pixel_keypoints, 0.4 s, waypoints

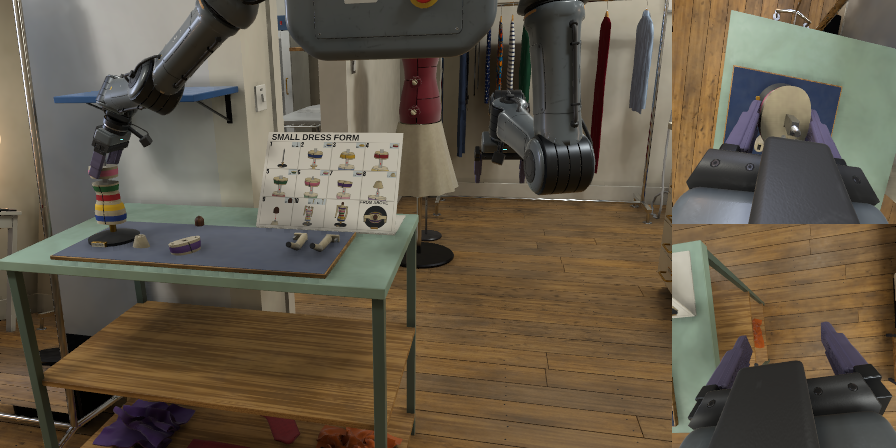R 401 -117 1439, 13 68 72, 98 2 -19, 94. L -636 -147 1601, -41 83 37, 25 -29 92, 59. Base. Camera 1327, -4 -95 -30

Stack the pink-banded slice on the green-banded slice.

R665370500 L280369504279422509258433498 B500500500
